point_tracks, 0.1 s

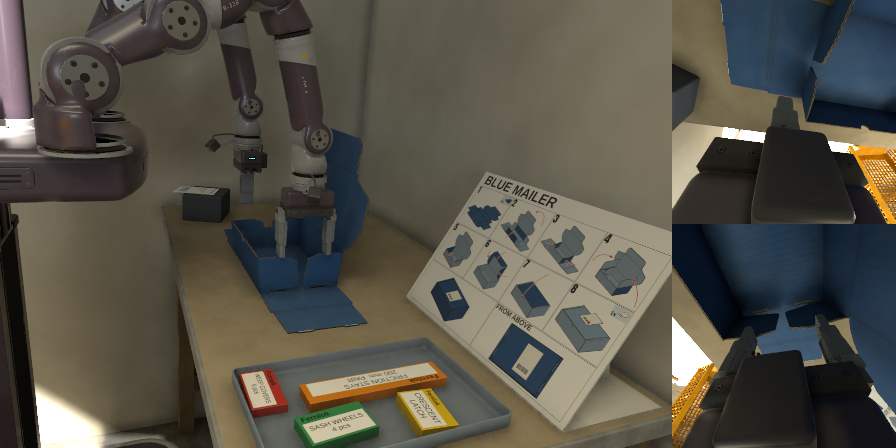R -64 49 1013, -8 95 29, 93 -3 37, 85. L -221 -63 1251, -7 96 28, 38 28 -88, 0. Base. Camera 1235, 8 -95 -29
0: (306.8, 189.3, 0.979)
1: (277.5, 249.1, 0.994)
2: (327.6, 246.4, 1.033)
10: (246.5, 148.9, 1.218)
11: (246.3, 198.5, 1.242)
12: (244.5, 196.5, 1.260)
base: (0.000, 0.000, 0.000)

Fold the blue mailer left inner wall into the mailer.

0: (308.4, 194.2, 0.983)
1: (277.5, 253.1, 0.996)
2: (327.8, 251.4, 1.036)
10: (250.2, 149.9, 1.279)
11: (249.8, 197.0, 1.305)
12: (248.1, 195.1, 1.322)
